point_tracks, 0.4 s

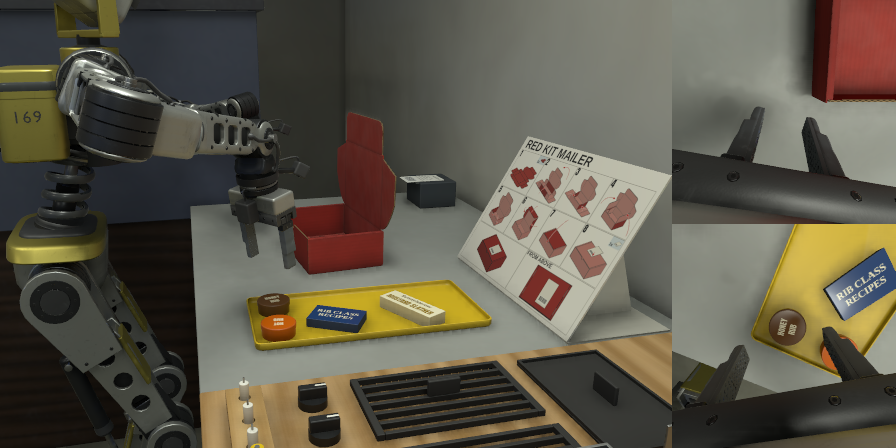R -113 53 1077, 11 91 40, 77 18 -62, 80. L -170 -83 1528, 23 92 30, 10 28 -95, 42. Base. Camera 465, -1 -96 -28
0: (258.7, 189.3, 1.029)
1: (249.6, 247.9, 1.108)
2: (290.4, 260.3, 1.046)
10: (252.2, 142.1, 1.492)
11: (265.5, 192.2, 1.498)
12: (265.6, 186.3, 1.557)
base: (0.000, 0.000, 0.000)

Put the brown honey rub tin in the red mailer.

0: (261.5, 224.7, 1.046)
1: (254.8, 280.2, 1.123)
2: (291.9, 292.9, 1.066)
10: (252.4, 142.1, 1.491)
11: (265.7, 192.2, 1.498)
12: (265.8, 186.3, 1.557)
